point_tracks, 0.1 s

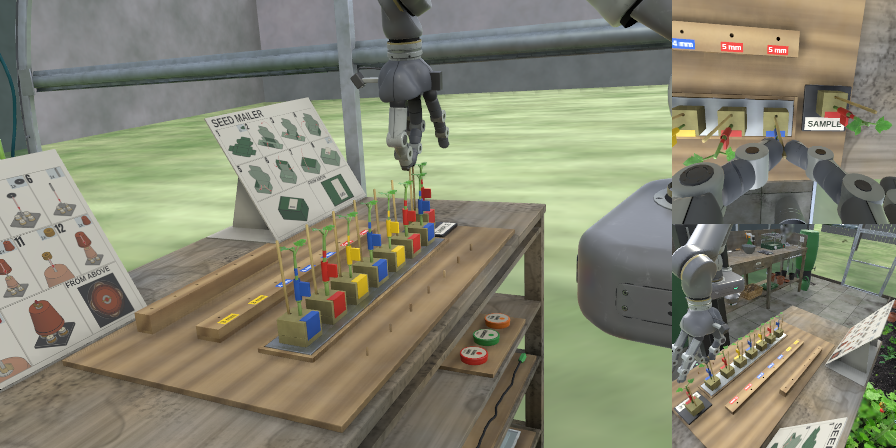R 133 -125 1168, 8 92 38, 47 -37 80, 0, tips 0 -13 176, 30 105 170, 0 10 178, -30 105 171. Camera 381, -8 -96 -26
0: (405.1, 88.7, 1.123)
1: (405.8, 156.0, 1.160)
2: (409.9, 152.9, 1.176)
3: (0.000, -0.013, 0.176)
4: (0.030, 0.105, 0.170)
5: (0.000, 0.010, 0.178)
6: (-0.030, 0.105, 0.171)

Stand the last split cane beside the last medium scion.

0: (405.0, 90.2, 1.126)
1: (405.9, 157.3, 1.163)
2: (410.0, 154.2, 1.179)
3: (0.000, -0.009, 0.174)
4: (0.030, 0.106, 0.170)
5: (0.000, 0.003, 0.176)
6: (-0.030, 0.106, 0.171)
